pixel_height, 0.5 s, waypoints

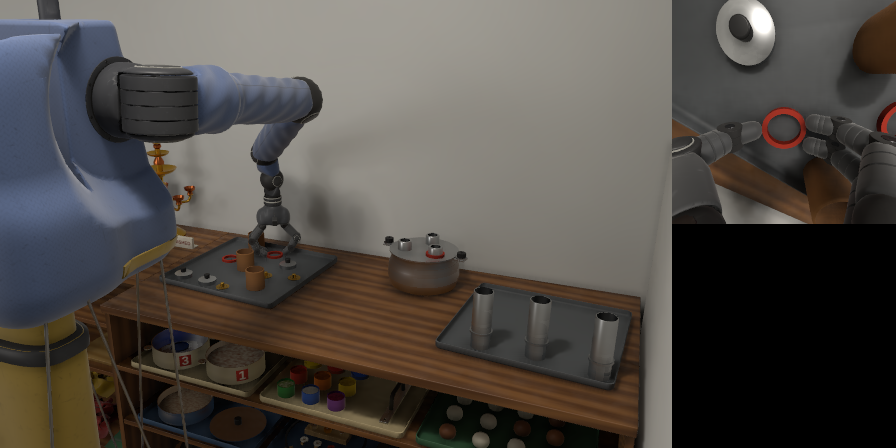R -213 811 2063, 0 100 1, -100 0 -10, 50, tips 0 -38 163, 15 34 161, -15 35 161. Base. Camera 823, 0 32 95, 100 1 0

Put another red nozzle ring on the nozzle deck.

R274254009500500500493t500504499i500497499m500496498 B500500500
